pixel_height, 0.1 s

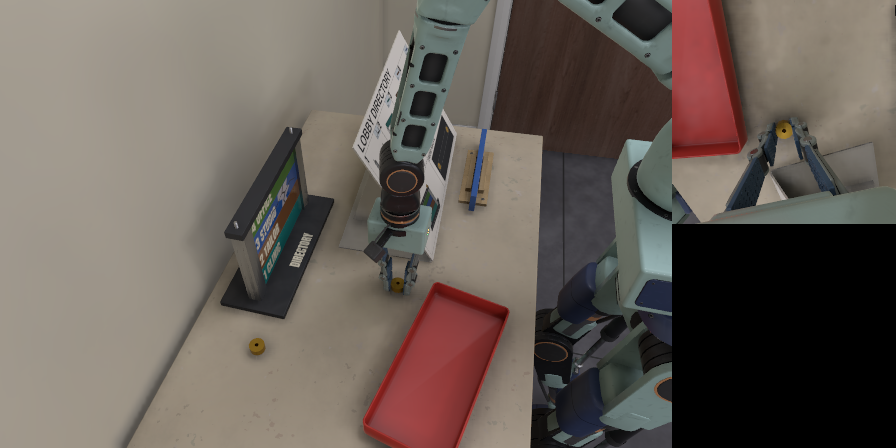R 64 789 599, 0 100 0, -95 0 32, 25. Base. Camera 812, -5 72 69, 100 7 0

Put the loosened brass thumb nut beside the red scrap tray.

R397281023500500500517
